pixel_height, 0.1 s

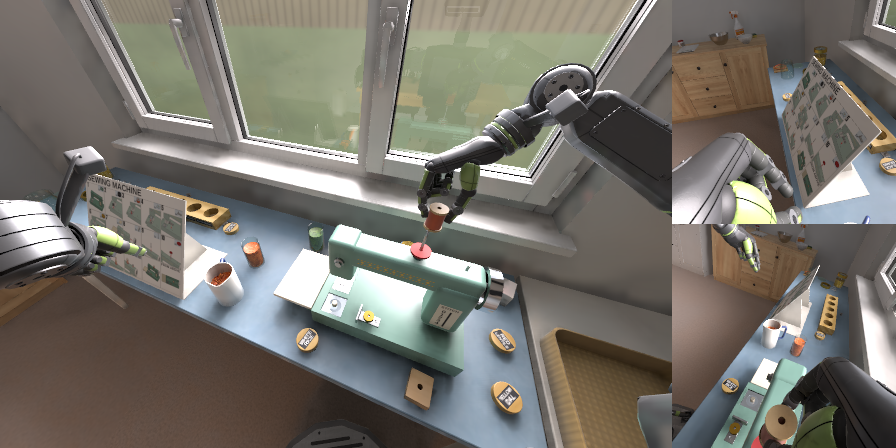R 179 267 321, -13 93 -34, -93 1 38, 13, tips 15 26 124, 15 64 125, 7 45 63, -10 43 56, -22 42 50. L -364 315 276, 12 86 49, 97 0 -23, 2, tips 15 -34 124, 16 -60 125, 7 -43 74, -10 -40 66, -21 -39 59. Base. Camera 638, 0 68 74, 100 0 0

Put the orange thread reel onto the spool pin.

R434214365500500500487t501511498i501490498m500500500r500500500l501500500 L131249322500500500501t501500500i500499500m500500500r500500500l500500500 B500500500
